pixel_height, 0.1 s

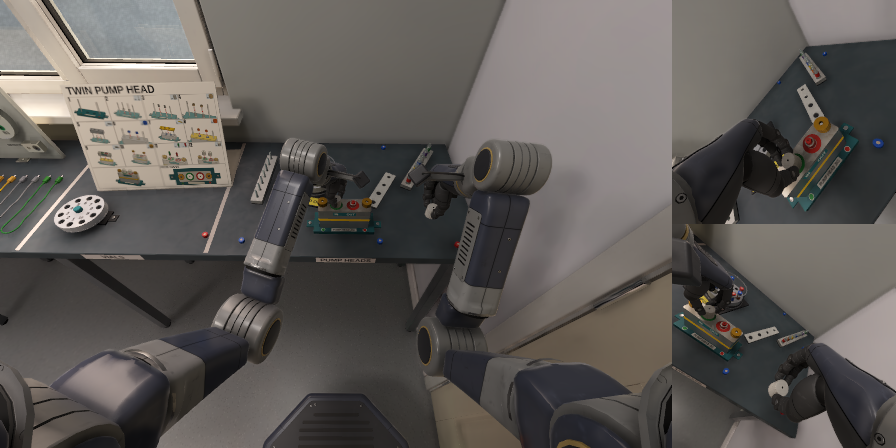R 207 442 389, 1 100 0, -1 0 100, 18, tips 15 30 124, 24 62 126, 6 63 125, -10 43 56, -22 41 51. L -3 527 493, -1 100 0, -35 0 -94, 13, tips 21 -32 124, 25 -64 126, 5 -56 124, -10 -43 56, -22 -42 51. Base. Head 0 52. Camera 636, 0 79 61, 100 0 0

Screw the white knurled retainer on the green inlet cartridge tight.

R433206193500500500485t502512497i498492497m500495498r500500500l501499501 L336198109499502499487t490468485i496522491m501508496r500500500l500500500 B500500500
